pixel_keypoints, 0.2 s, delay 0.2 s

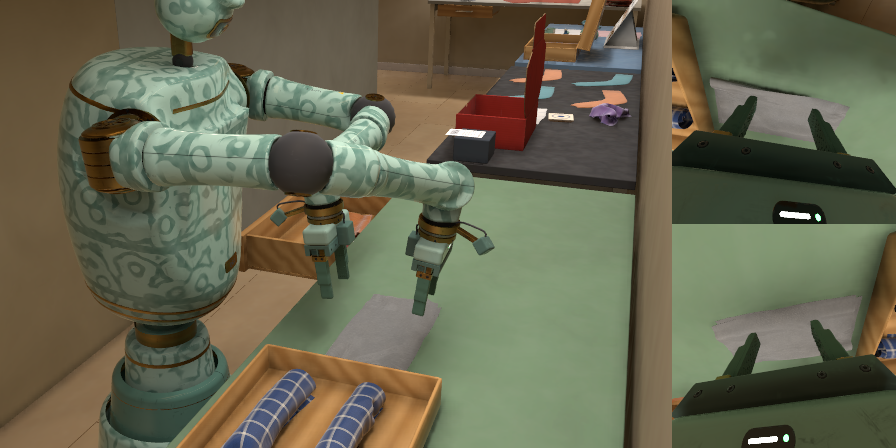R 154 128 1323, -12 90 41, -33 35 -87, 72. L -1 104 1371, 14 93 33, 35 -35 87, 72. Base. Camera 1512, 0 -93 -38

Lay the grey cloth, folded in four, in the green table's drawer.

R593543510586615510574651511 L498523503516598502499632502 B500500500
